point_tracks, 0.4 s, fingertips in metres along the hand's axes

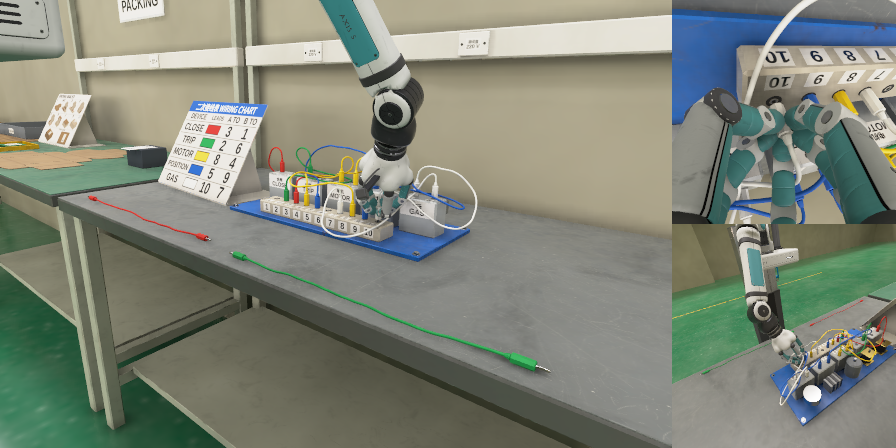R 90 -34 908, -5 66 75, -9 -75 66, 6, tips 0 -13 140, 12 -3 146, 7 8 145, -6 7 145, -9 -4 146. Camera 302, 2 -96 -29
0: (386.3, 162.3, 0.819)
1: (379.2, 211.1, 0.899)
2: (377.3, 202.1, 0.917)
3 thumb: (0.000, -0.013, 0.140)
4 index: (0.012, -0.003, 0.146)
5 middle: (0.007, 0.008, 0.145)
6 ring: (-0.006, 0.007, 0.145)
7 little: (-0.009, -0.004, 0.146)

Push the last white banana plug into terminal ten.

0: (384.8, 172.5, 0.820)
1: (377.8, 220.7, 0.901)
2: (375.5, 208.0, 0.924)
3 thumb: (0.000, -0.003, 0.133)
4 index: (-0.021, 0.007, 0.119)
5 middle: (-0.012, -0.018, 0.120)
6 ring: (0.013, -0.019, 0.119)
7 little: (0.023, 0.008, 0.118)
